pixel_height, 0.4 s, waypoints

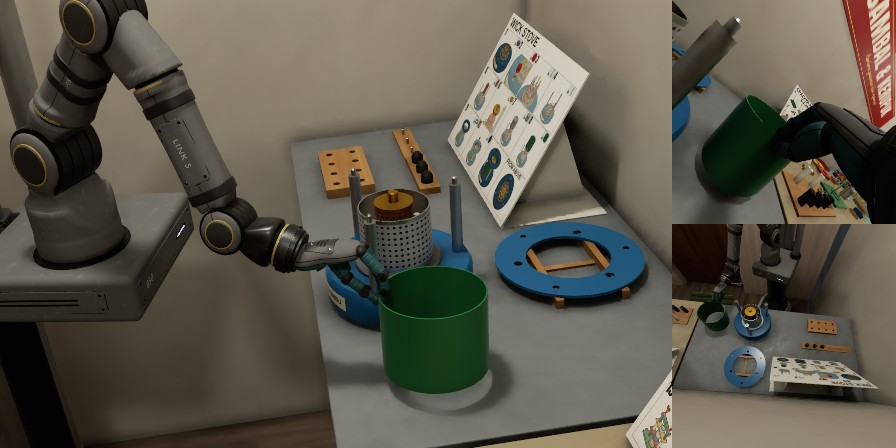R -9 608 953, 53 83 -17, 79 -56 -26, 0, tips 11 35 104, 20 44 106, 4 46 105. Base. Camera 734, -5 46 89, 99 10 0

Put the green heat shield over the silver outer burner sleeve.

R376285139500500499500t504519492i497490496m500490494
